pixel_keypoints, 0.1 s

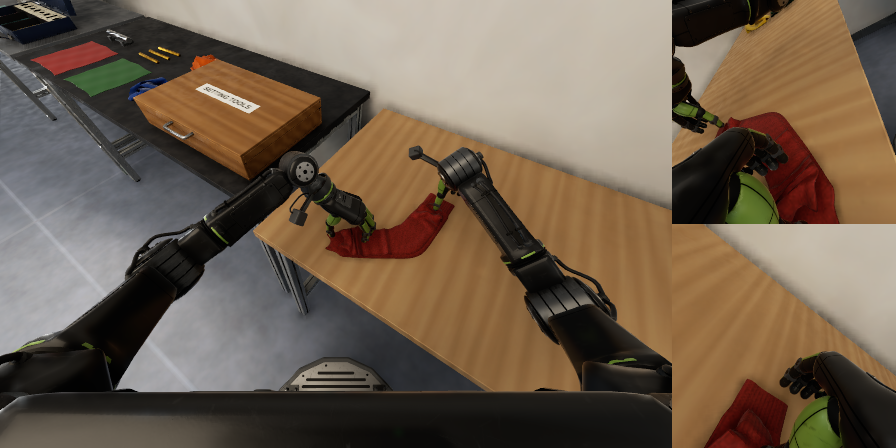R 301 -75 710, 2 56 83, 64 -64 42, 67, tips 15 5 124, 21 87 126, 4 87 125, -13 88 122, -27 89 109. L 31 28 645, 3 59 81, -99 -10 10, 66, tips 15 -6 124, 21 -87 125, 4 -87 125, -13 -87 122, -28 -90 109. Base. Head 0 54. Camera 1388, 0 -58 -81

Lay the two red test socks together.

R625402476602465481615440477t500500500i500500500m500500500r500500500l500500500 L512462478496507481527513482t500500500i500500500m500500500r500500500l500500500 B500500500
